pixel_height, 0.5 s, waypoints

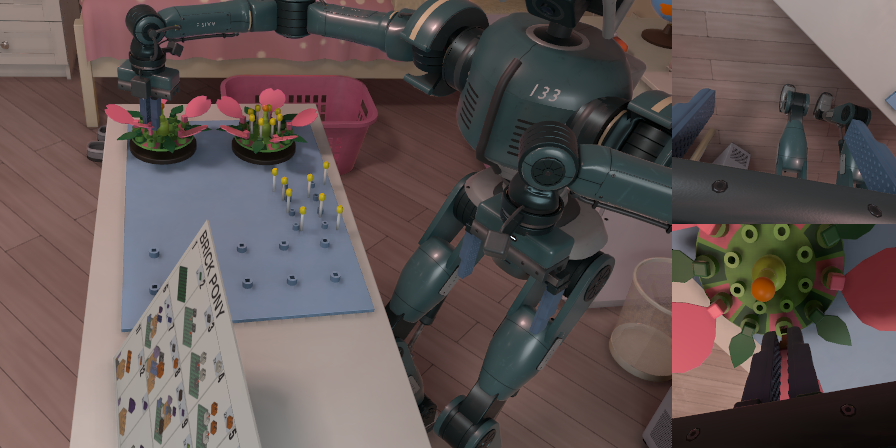R -302 763 1274, 0 100 0, 97 0 -24, 8. L 271 600 656, 0 100 0, -64 0 77, 110. Base. Camera 858, 6 61 79, 99 -10 0

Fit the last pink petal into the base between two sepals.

R151124087500500500498 L500293257 B500500500
